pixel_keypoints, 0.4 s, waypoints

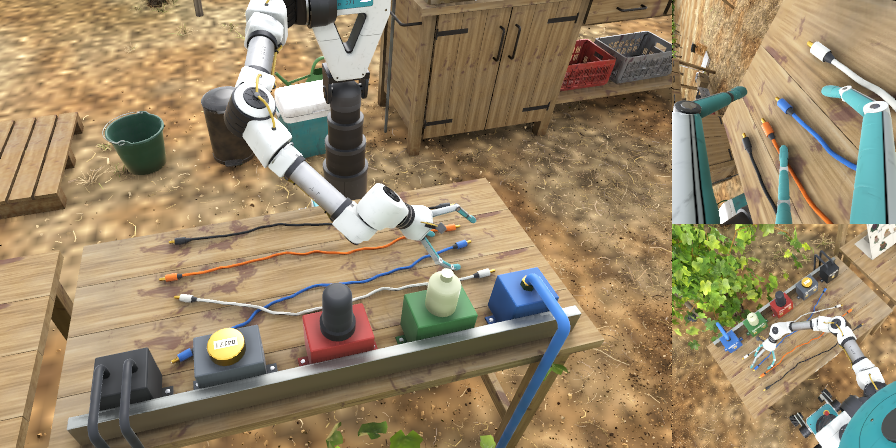R 298 40 1257, 70 28 66, -61 72 34, 127, tips 0 -69 200, 61 35 200, -61 35 200. Base. Camera 1705, -1 -72 -69

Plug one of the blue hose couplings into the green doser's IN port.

R588503501630499506601545496t500519500i484491500m516491500 B500500500
